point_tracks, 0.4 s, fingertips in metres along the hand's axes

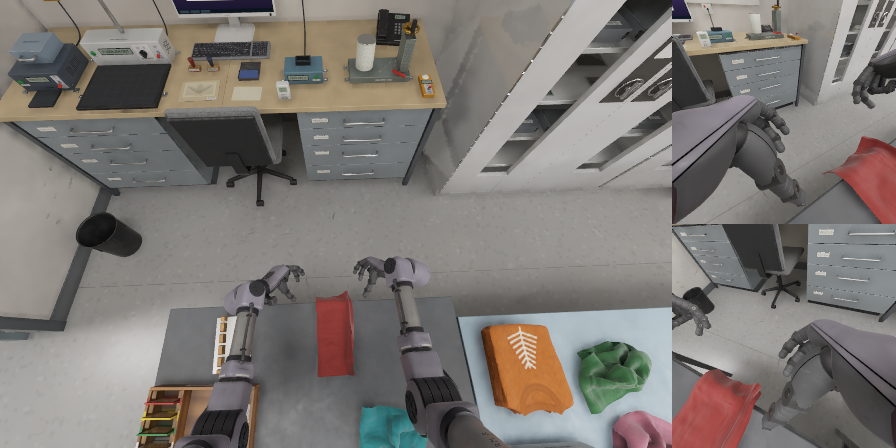R 85 194 907, -54 67 51, -19 -69 70, 63, tips 10 -9 123, 24 80 125, 5 57 125, -11 41 66, -27 38 59. L -134 206 913, 56 44 70, -16 89 -43, 63, tips 10 9 123, 23 -80 125, 5 -57 125, -11 -40 66, -27 -37 59. Base. Camera 1755, 0 -41 -91
0: (380.8, 257.8, 0.846)
1: (362.3, 288.7, 0.878)
2: (356.3, 268.9, 0.936)
3 thumb: (0.010, -0.009, 0.123)
4 index: (0.024, 0.080, 0.125)
5 middle: (0.005, 0.057, 0.125)
6 ring: (-0.011, 0.041, 0.066)
7 little: (-0.027, 0.038, 0.059)
10: (272.0, 271.1, 0.829)
11: (294.3, 293.5, 0.895)
12: (299.6, 270.3, 0.931)
13 thumb: (0.010, 0.009, 0.123)
14 index: (0.023, -0.080, 0.125)
15 middle: (0.005, -0.057, 0.125)
16 ring: (-0.011, -0.040, 0.066)
17 little: (-0.027, -0.037, 0.059)
base: (0.000, 0.000, 0.000)

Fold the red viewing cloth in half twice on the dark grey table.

0: (383.0, 261.5, 0.866)
1: (362.3, 292.4, 0.879)
2: (357.7, 274.6, 0.947)
3 thumb: (0.010, -0.009, 0.124)
4 index: (0.024, 0.081, 0.125)
5 middle: (0.005, 0.058, 0.125)
10: (273.6, 271.0, 0.850)
11: (297.8, 297.1, 0.888)
12: (301.6, 275.7, 0.943)
13 thumb: (0.010, 0.010, 0.123)
14 index: (0.024, -0.080, 0.125)
16 ring: (-0.012, -0.040, 0.065)
